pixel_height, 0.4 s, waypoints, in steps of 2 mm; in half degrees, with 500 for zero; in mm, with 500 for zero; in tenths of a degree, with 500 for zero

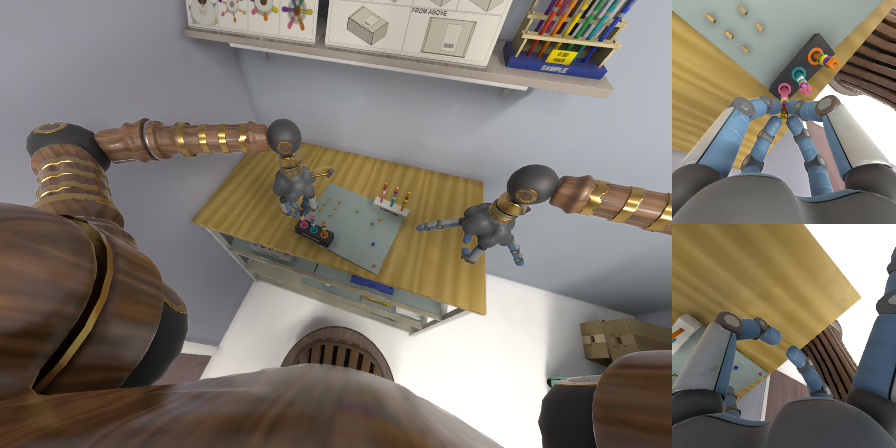R 402 628 317, 0 100 0, -40 0 -92, 18, tips 0 -19 163, 146 0 157, 0 19 163, -146 0 158. L -123 619 461, 0 100 0, 85 0 -53, 17, tips 0 18 178, 18 0 179, 0 -18 179, -18 0 179. Base. Camera 1619, 0 84 54, 100 0 0

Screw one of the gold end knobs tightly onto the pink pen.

R464246495500500500500t500500500i500500500m500500500r501500501 L299207500501454500493t500496501i494500500m500505500r505500500 B500500500
